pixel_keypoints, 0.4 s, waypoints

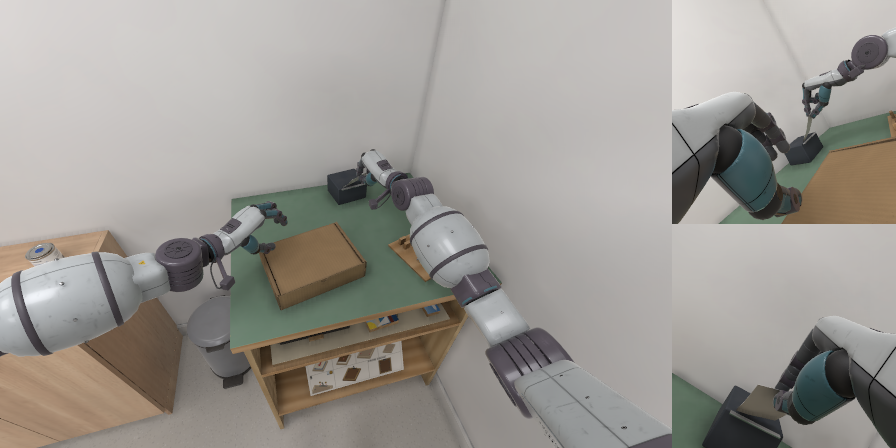R 84 -163 964, -28 10 95, -28 -96 1, 0, tips 21 48 153, 25 64 154, 8 54 80. L -164 25 780, 41 20 89, -35 94 -5, 50, tips 21 -22 153, 30 -93 155, 6 -93 155. Base. Head -3 42. Camera 1547, 0 -74 -67

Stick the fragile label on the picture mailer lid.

R533424393517444406516434407t501507498i501491497m500502499 L408499499434529500442496499t500499500i500500501m500500500 B500500500
